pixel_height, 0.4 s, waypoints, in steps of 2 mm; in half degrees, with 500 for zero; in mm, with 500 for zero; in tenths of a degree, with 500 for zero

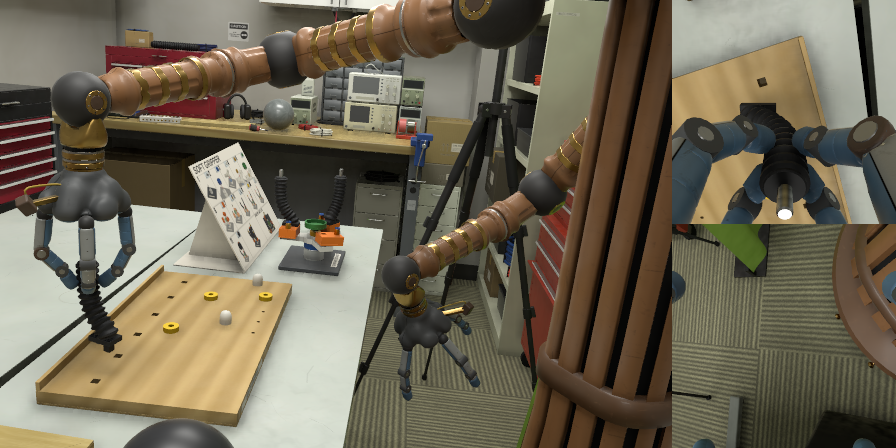R 289 691 1278, 43 85 30, -66 52 -54, 195, tips 0 -110 179, 109 0 179, 0 109 179, -109 0 179. L -372 382 907, -1 100 0, -92 -1 -38, 27, tips 0 23 178, 24 0 178, 0 -23 178, -23 0 178. Base. Camera 1311, 2 28 96, 100 -7 0

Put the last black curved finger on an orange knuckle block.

R437360310i500500500m500500500r500500500 L131252475499556499486t500482490i473500484m501527484r525500485 B500500500
